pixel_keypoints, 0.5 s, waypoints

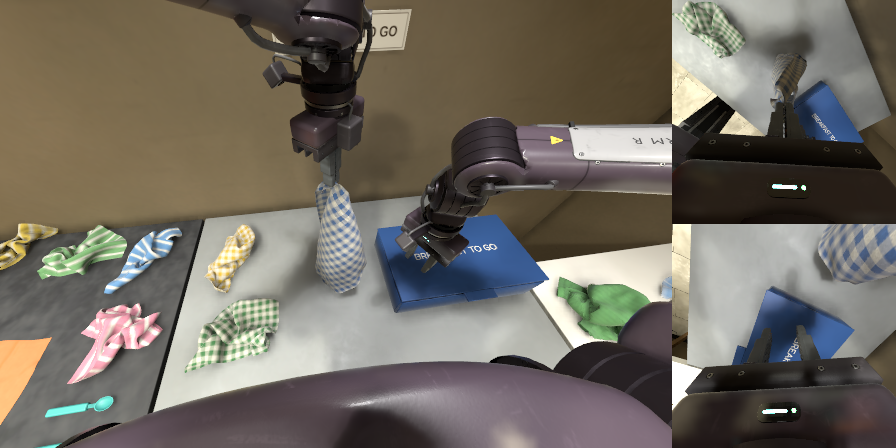R 186 81 509, 0 62 79, -61 -62 49, 35. L -8 -82 396, 1 62 79, 59 -64 49, 2. Base. Head -8 52. Camera 668, 0 -61 -79

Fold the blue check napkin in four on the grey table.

R583503541577561536559537532 L472399551483476541474489536 B500500500
